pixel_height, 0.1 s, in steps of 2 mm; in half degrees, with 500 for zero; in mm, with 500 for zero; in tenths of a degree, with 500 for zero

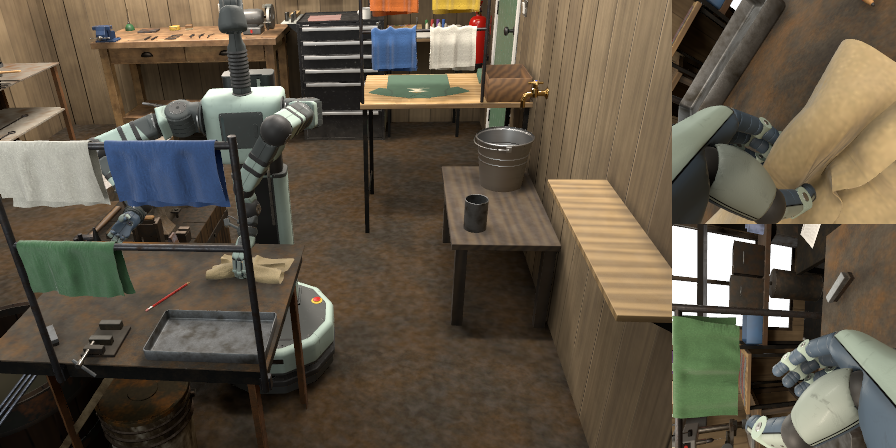R -656 775 1472, 38 -45 -81, -55 59 -59, 39, tips 13 14 104, 18 65 105, 3 66 105, -11 66 102. L -339 992 1543, 1 100 -1, 20 0 98, 27, tips 12 -21 103, 18 -60 105, 3 -60 104, -11 -60 102. Base. Camera 1724, -2 47 88, 100 4 0

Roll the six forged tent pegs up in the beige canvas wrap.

R119226474500500500501t500500500i500499500m500500500r500500500 L242273362500500500484t502485497i500512497m500505499r500502499 B500500500
